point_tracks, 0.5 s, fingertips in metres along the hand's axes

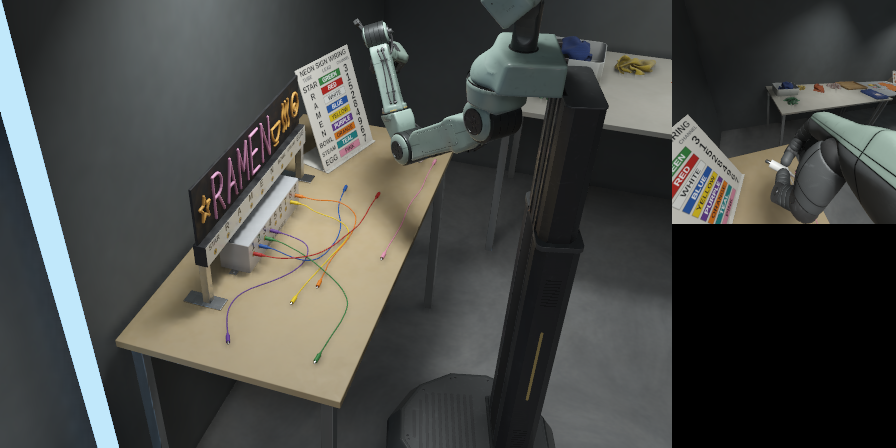R 150 -505 2468, -27 47 84, 83 -32 45, 0, tips 23 41 129, 25 65 131, 8 54 76, -14 52 68. Base. Camera 2305, 0 -81 -59
0: (392.8, 45.1, 2.367)
1: (378.0, 70.1, 2.463)
2: (383.0, 68.7, 2.472)
3 thumb: (0.023, 0.041, 0.129)
4 index: (0.025, 0.065, 0.131)
5 middle: (0.008, 0.054, 0.076)
6 ring: (-0.014, 0.052, 0.068)
base: (0.000, 0.000, 0.000)

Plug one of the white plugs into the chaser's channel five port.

0: (377.9, 75.3, 2.350)
1: (361.9, 100.4, 2.440)
2: (366.6, 98.9, 2.451)
3 thumb: (0.024, 0.049, 0.125)
4 index: (0.026, 0.058, 0.127)
